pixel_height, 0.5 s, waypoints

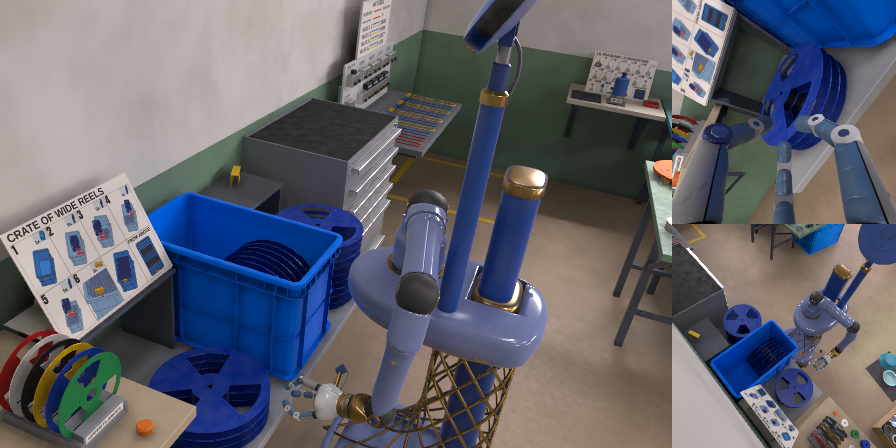R -5 1128 1162, -85 29 44, 25 96 -15, 30, tips 0 -23 146, 20 12 147, -19 11 147. Base. Camera 1293, 5 47 88, 100 -10 0

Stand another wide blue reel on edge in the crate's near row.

R277412084506488509501i500500499m500500500 B500500500
